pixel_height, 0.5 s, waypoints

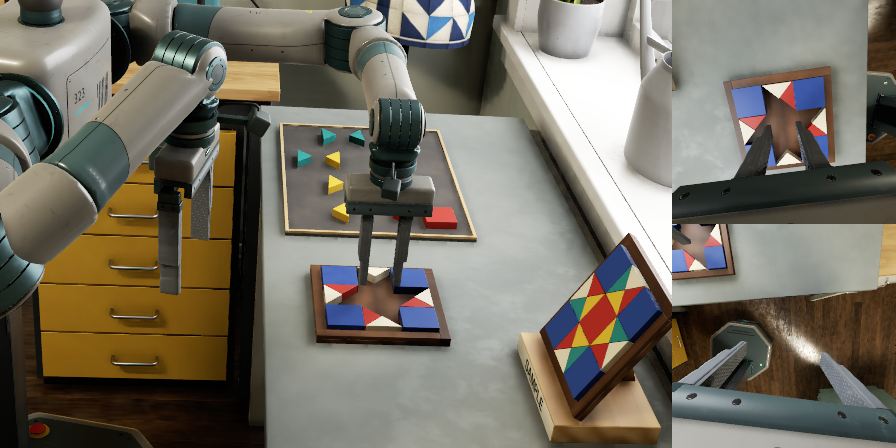R -133 740 1231, 0 100 0, -16 0 -99, 128. L 141 904 1485, 0 100 0, -100 0 -7, 41. Camera 967, 4 48 88, 100 -8 0

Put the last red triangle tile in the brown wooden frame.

R185255227500500500500 L396211068500498500499
